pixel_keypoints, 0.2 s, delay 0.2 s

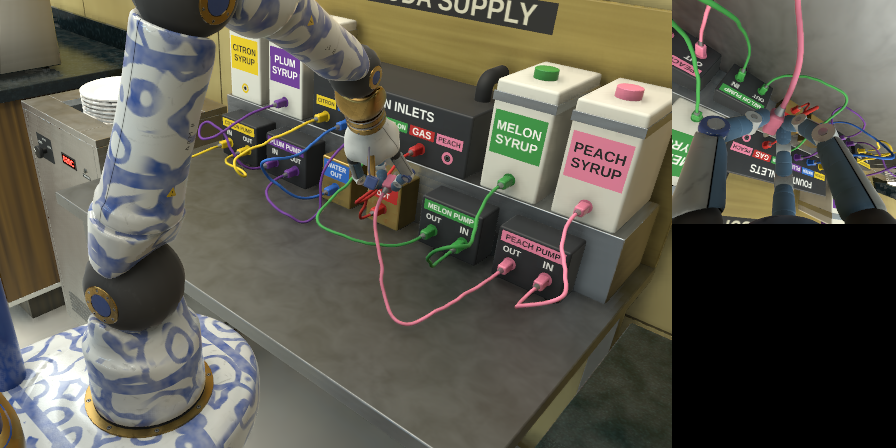R 78 -75 1030, 21 53 82, -84 -33 43, 8, tips 0 -26 145, 4 1 146, -5 2 147. Base. Camera 648, 4 -87 -49

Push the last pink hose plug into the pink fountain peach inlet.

R551349582575422565554408576t500526487i467483469m533481468 B500500500
